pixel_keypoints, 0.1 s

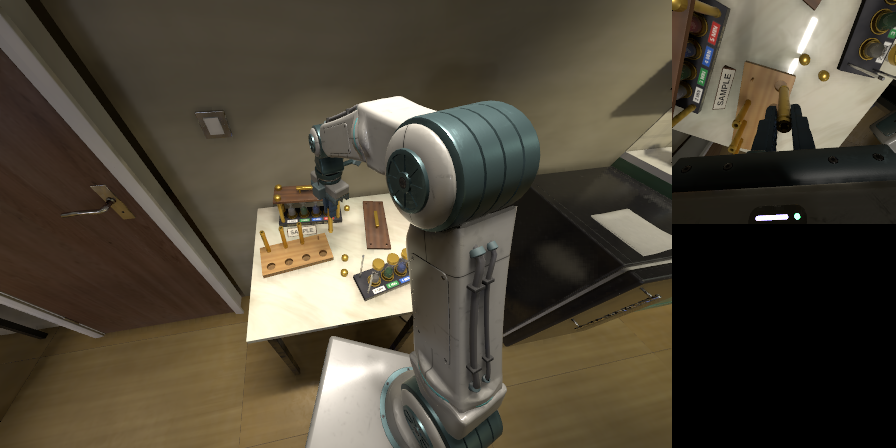R -17 -39 669, 0 67 74, 63 58 -52, 14. Base. Head 13 48. Camera 693, 0 -67 -74

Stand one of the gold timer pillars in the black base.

R505431426502479435507487439 B500500500
